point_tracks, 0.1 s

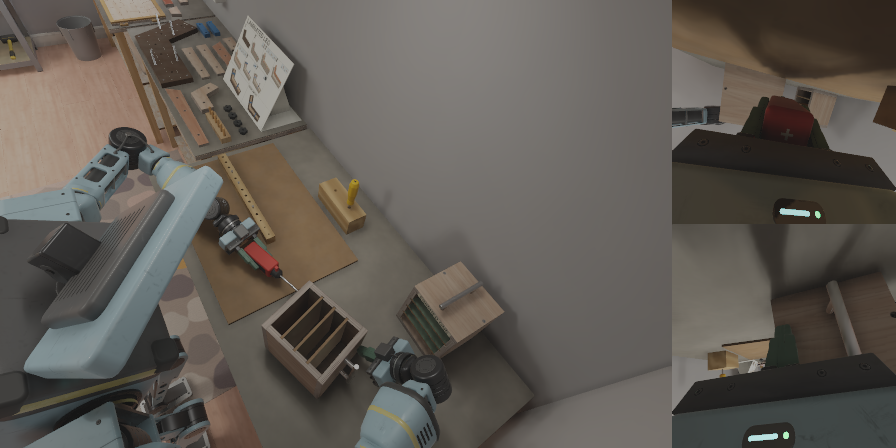R 69 323 873, -61 3 79, -65 55 -52, 0. L -217 106 1007, 68 73 -5, 64 -56 52, 42. Base. Camera 944, 11 -60 -79
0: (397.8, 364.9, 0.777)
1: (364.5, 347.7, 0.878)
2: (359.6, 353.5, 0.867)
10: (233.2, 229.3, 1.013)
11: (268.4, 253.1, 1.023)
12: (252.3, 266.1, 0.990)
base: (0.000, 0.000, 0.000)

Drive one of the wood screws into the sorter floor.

0: (394.4, 361.2, 0.783)
1: (361.1, 344.1, 0.882)
2: (356.2, 350.1, 0.872)
10: (235.1, 231.3, 1.008)
11: (269.3, 256.0, 1.015)
12: (255.7, 267.1, 0.988)
